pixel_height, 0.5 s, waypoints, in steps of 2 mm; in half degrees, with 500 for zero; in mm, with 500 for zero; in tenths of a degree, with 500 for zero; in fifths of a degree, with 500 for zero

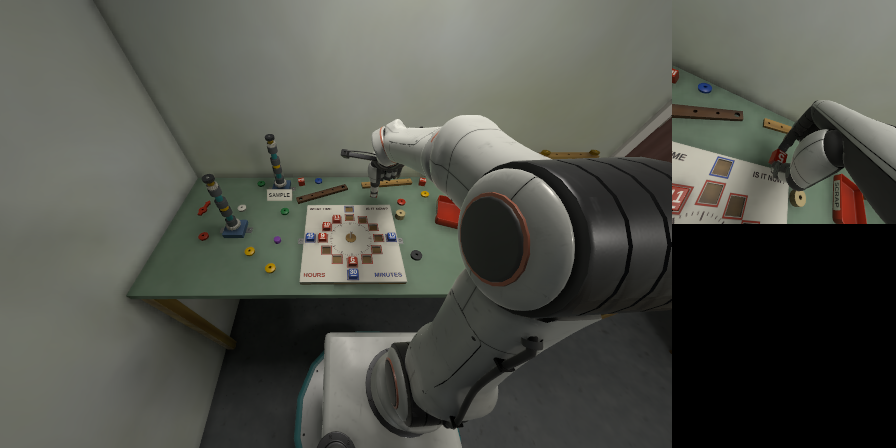R 139 534 611, -1 100 1, 23 0 97, 9, tips 22 44 176, 22 86 178, 9 63 89, -15 60 80, -31 60 72. Base. Head 0 50. Camera 1410, 0 77 64, 100 0 0

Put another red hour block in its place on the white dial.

R373197440499569499491t502514496i502488496m500500500r500500500l501500500 B500500500 E501500
